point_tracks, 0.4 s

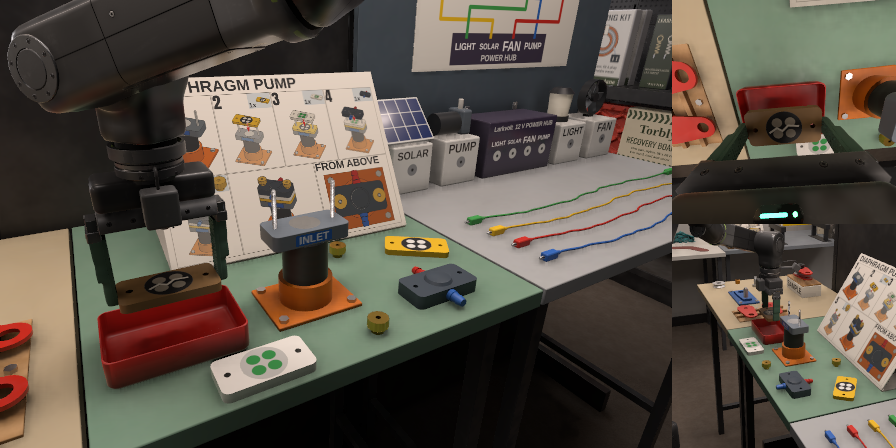R -182 60 491, -1 92 39, 88 -18 44, 103. Camera 340, 1 -92 -40
0: (150.5, 171.7, 0.444)
1: (105.2, 292.1, 0.464)
2: (223.1, 265.3, 0.519)

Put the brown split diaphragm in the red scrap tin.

0: (152.1, 188.8, 0.450)
1: (112.3, 305.6, 0.472)
2: (219.2, 280.0, 0.522)
